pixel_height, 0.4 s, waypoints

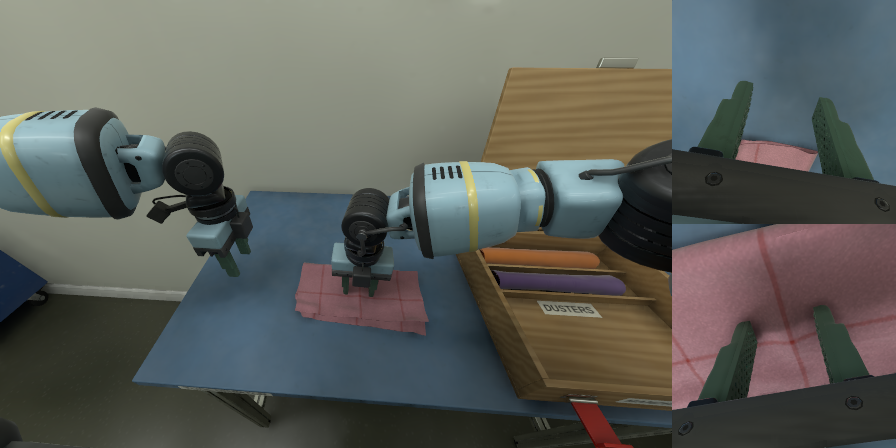R 50 435 271, 0 100 1, 99 0 -11, 44. L -195 354 287, 0 100 0, 8 0 100, 46. Base. Head 5 42. Camera 449, 0 67 74, 100 0 0

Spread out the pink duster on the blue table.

R358289009499500499488 L238258095500500500500 E500500
